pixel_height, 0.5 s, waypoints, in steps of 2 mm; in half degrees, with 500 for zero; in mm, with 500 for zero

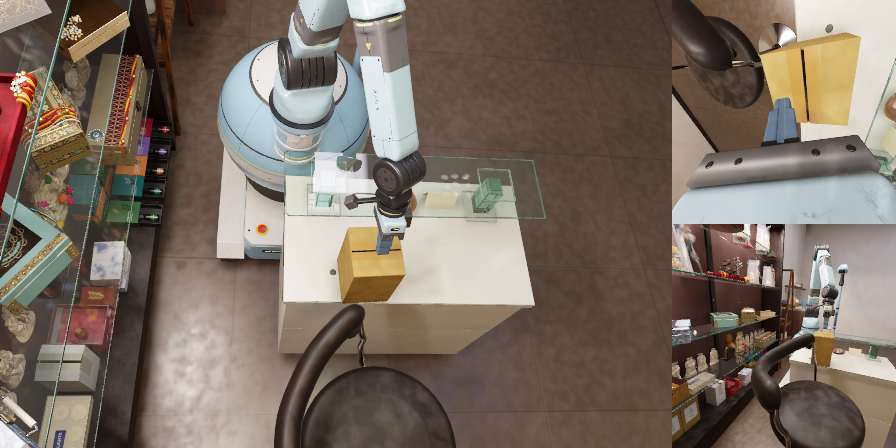R 259 1116 504, 4 94 -34, -9 34 93, 0. Camera 1881, 12 89 44, 99 -13 0

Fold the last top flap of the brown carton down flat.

R385235400500500500540
